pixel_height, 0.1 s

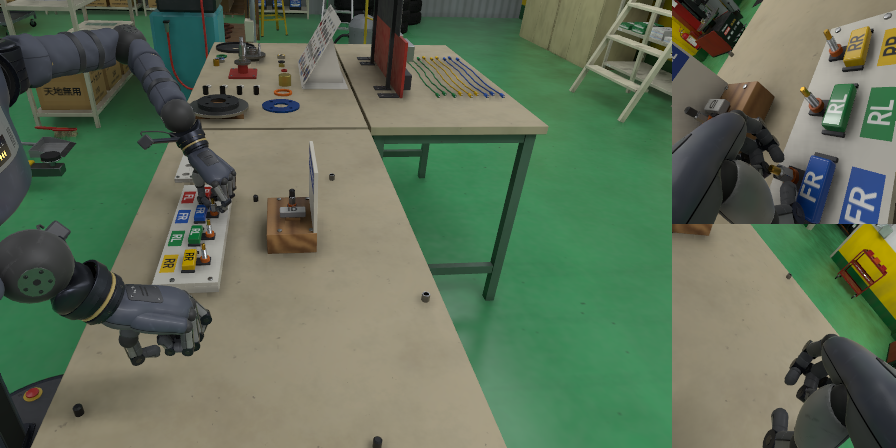R -196 497 473, 6 100 3, 87 -6 48, 15, tips 17 26 106, 17 68 108, 7 44 74, -10 40 66, -21 39 59. L -255 582 988, 4 100 -3, -78 5 62, 11, tips 18 -28 107, 18 -66 108, 6 -43 74, -10 -40 66, -22 -39 59. Base. Camera 621, 2 52 85, 100 -3 0

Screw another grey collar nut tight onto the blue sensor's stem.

R173352124500500500499t500499501i500500500m500500500r500500500l500500500 L214209039500466500501t500500500i501501500m500500500r500500500l501500500 B500500500
